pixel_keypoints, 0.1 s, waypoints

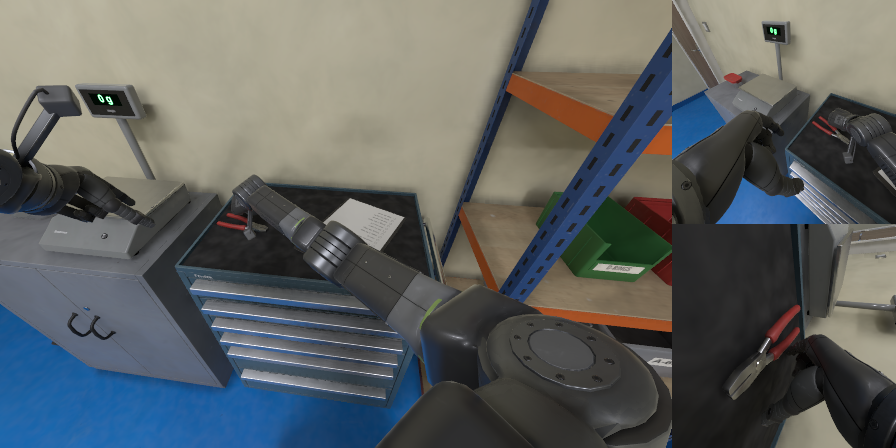R -262 -41 850, 25 10 96, -97 2 25, 67, tips 15 -9 124, 15 103 125, 6 43 75, -10 40 67, -22 39 60. L -342 -23 435, 34 42 84, 75 42 -51, 50, tips 15 -2 124, 16 -91 126, 6 -43 75, -10 -40 66, -21 -39 60. Camera 524, 0 -78 -63

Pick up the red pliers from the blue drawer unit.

R396477479433485480407486484t500500500i500500500m500500500r501500499l500500500 L209414499306490503293468497t500499501i500500500m500500500r500500500l500500499
